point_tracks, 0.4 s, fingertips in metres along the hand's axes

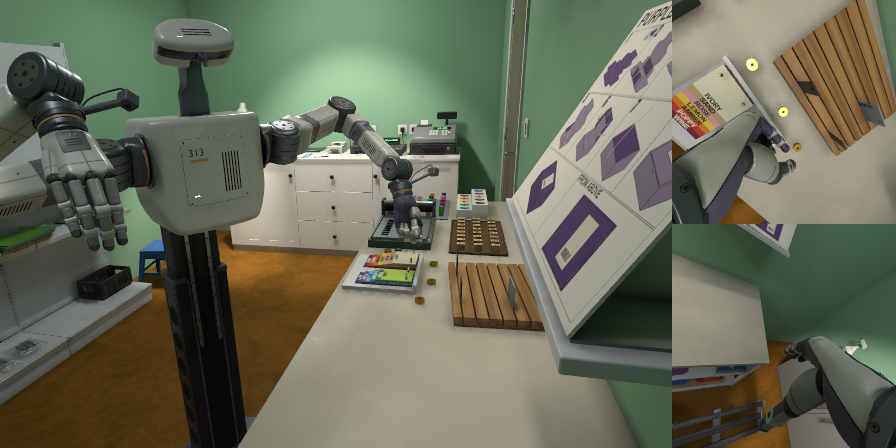R -322 6 625, 5 95 29, 64 20 -74, 96, tips 15 -12 123, 21 106 124, 4 106 125, -13 107 122, -28 104 102. L 226 41 1240, 1 66 -75, -29 -72 -64, 5, tips 15 -33 125, 16 -61 125, 7 -44 75, -10 -40 66, -21 -39 60. Base. Camera 559, -5 -95 -29
0: (85.9, 140.6, 0.590)
1: (93.7, 219.5, 0.668)
2: (115.5, 236.6, 0.583)
3 thumb: (0.015, -0.012, 0.123)
4 index: (0.021, 0.106, 0.124)
5 middle: (0.004, 0.106, 0.125)
6 ring: (-0.013, 0.107, 0.122)
7 little: (-0.028, 0.104, 0.102)
10: (410.9, 210.0, 1.330)
11: (416.1, 234.6, 1.232)
12: (417.6, 240.8, 1.248)
13 thumb: (0.015, -0.033, 0.125)
14 index: (0.016, -0.061, 0.125)
15 middle: (0.007, -0.044, 0.075)
16 ring: (-0.010, -0.040, 0.066)
17 little: (-0.021, -0.039, 0.060)
base: (0.000, 0.000, 0.000)

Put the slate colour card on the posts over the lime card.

0: (86.1, 140.8, 0.590)
1: (94.0, 219.6, 0.669)
2: (115.8, 236.8, 0.583)
10: (443.5, 210.2, 1.277)
11: (444.0, 242.2, 1.196)
12: (449.4, 246.4, 1.208)
14 index: (0.016, -0.061, 0.126)
15 middle: (0.006, -0.044, 0.074)
